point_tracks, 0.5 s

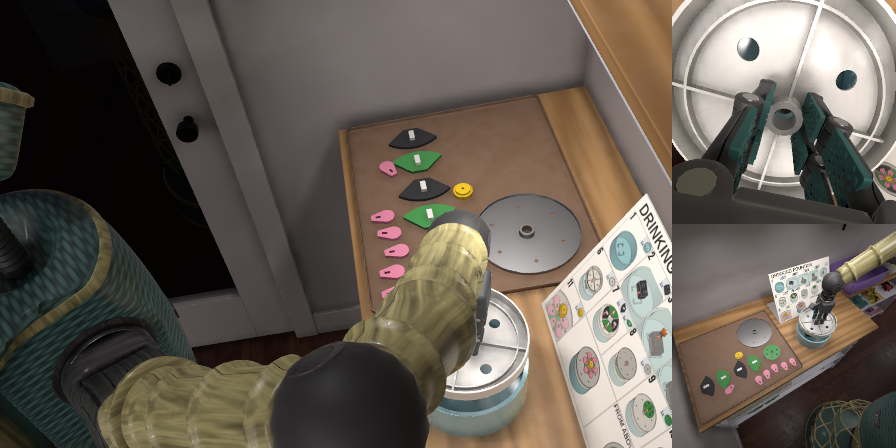R 201 174 1140, 16 65 74, 95 12 -30, 27. Base. Camera 1142, -16 -66 -74
0: (460.1, 288.7, 1.051)
1: (447.4, 330.7, 1.147)
2: (477.1, 335.6, 1.133)
base: (0.000, 0.000, 0.000)

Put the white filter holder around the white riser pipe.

0: (460.5, 291.5, 1.058)
1: (456.2, 334.4, 1.150)
2: (468.9, 336.5, 1.144)
